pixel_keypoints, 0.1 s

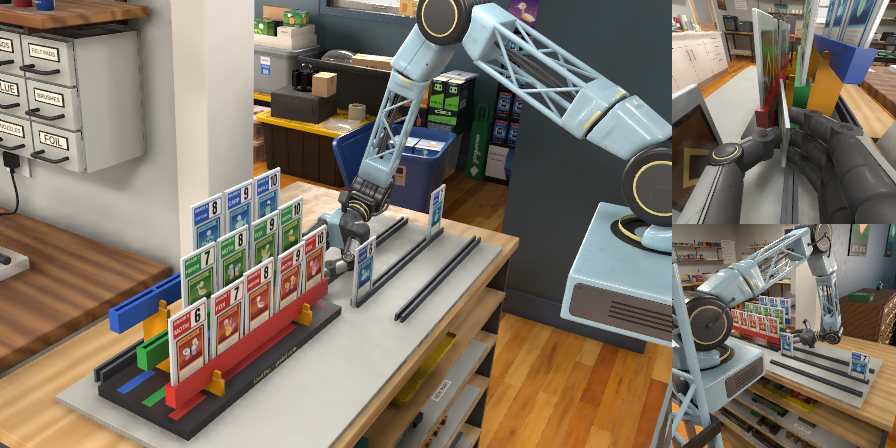R -38 94 1439, -42 60 -68, -90 -22 37, 0, tips 0 -12 175, 30 11 178, 0 11 178, -30 11 178. Base. Camera 743, 5 -91 -40

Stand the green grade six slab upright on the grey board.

R506511502t500529483i500484493m500485494r500484493 B500500500
